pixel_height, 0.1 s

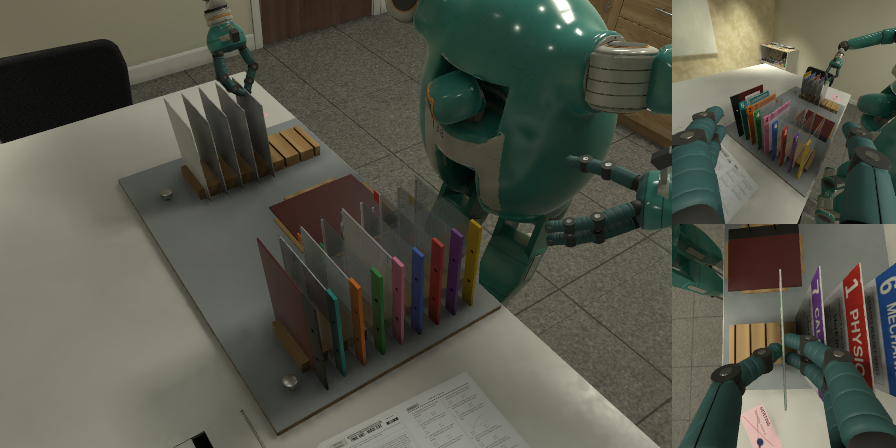R -217 730 1271, 28 89 -37, -84 4 -55, 0, tips 0 -10 146, 12 7 147, -12 7 147. L 313 545 657, -87 27 40, 39 -9 91, 126, tips 0 75 145, 12 -74 147, -12 -74 147. Base. Camera 947, 0 67 74, 100 0 0

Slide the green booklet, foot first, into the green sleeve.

R242087219t500512494i500491495m500492496 L566195403
